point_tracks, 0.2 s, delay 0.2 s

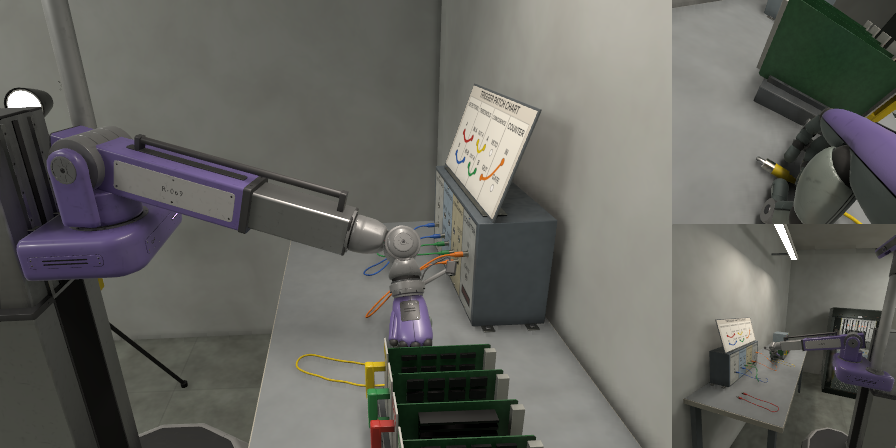R 168 265 894, 22 91 34, -14 38 -92, 7, tips 18 29 104, 18 66 105, 6 37 87, -9 31 78, -18 32 70. Base. Camera 589, -5 -93 -37
0: (416.1, 311.6, 0.852)
1: (426.3, 362.4, 0.906)
2: (426.8, 371.9, 0.881)
3: (0.018, 0.029, 0.104)
4: (0.018, 0.066, 0.105)
5: (0.006, 0.037, 0.087)
6: (-0.009, 0.031, 0.078)
7: (-0.018, 0.032, 0.070)
base: (0.000, 0.000, 0.000)

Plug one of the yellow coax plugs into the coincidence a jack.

0: (416.1, 313.7, 0.855)
1: (426.4, 365.0, 0.906)
2: (426.8, 373.1, 0.885)
3: (0.018, 0.033, 0.104)
4: (0.018, 0.062, 0.104)
6: (-0.009, 0.032, 0.078)
7: (-0.017, 0.032, 0.071)
